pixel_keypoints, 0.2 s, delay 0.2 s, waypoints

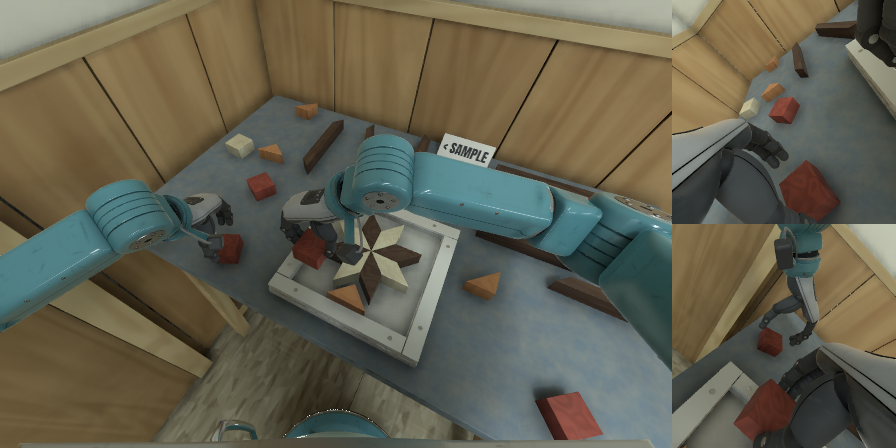R -46 33 506, 0 60 80, -88 -38 28, 47, tips 15 10 125, 21 72 125, 4 72 126. L -225 26 562, 0 61 80, -2 80 -61, 71, tips 15 -4 125, 21 -89 126, 4 -90 125. Base. Camera 517, 0 -61 -80

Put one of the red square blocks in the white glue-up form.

R469466501488543504462525496t501514499i500491498m500494499 L361456499t500500500m500500500 B500500500
